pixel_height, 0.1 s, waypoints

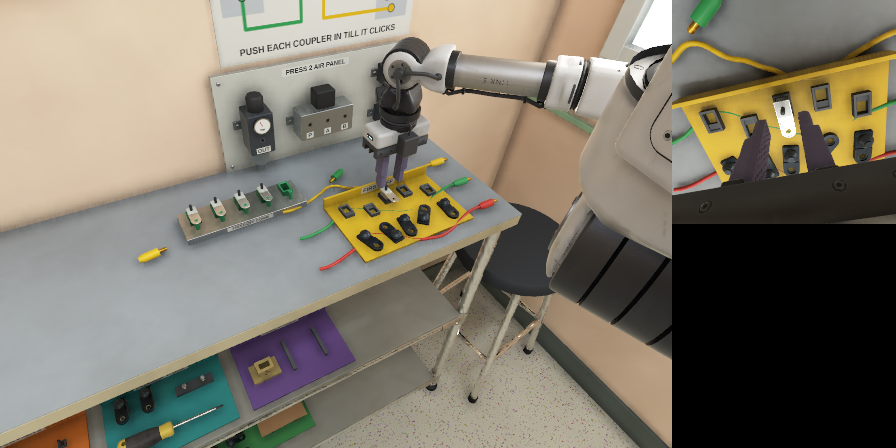R 120 497 648, 0 100 0, 87 0 49, 30. Base. Camera 561, 2 69 72, 100 -3 0

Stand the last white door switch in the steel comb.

R387186040499501500500 B500500500
